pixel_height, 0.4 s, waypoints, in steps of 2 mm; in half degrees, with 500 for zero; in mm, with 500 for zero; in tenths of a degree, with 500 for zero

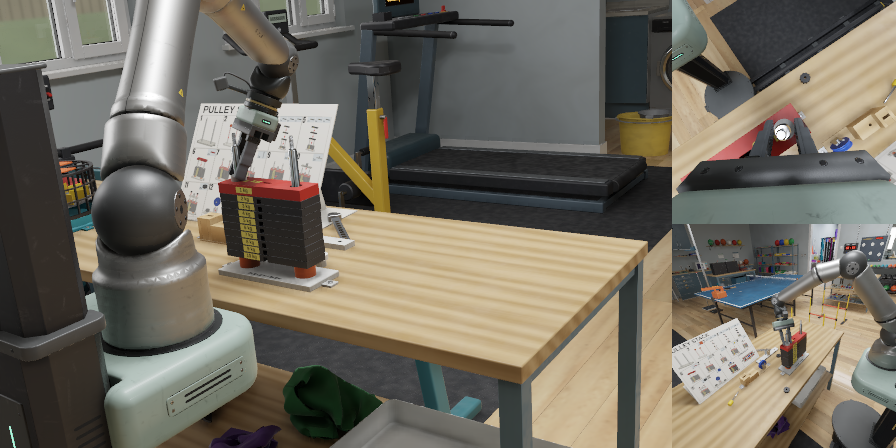R -215 314 1467, -43 89 -18, -40 -1 92, 29. Base. Camera 1294, -3 28 96, 100 9 0

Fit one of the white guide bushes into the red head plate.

R237171489500500500471
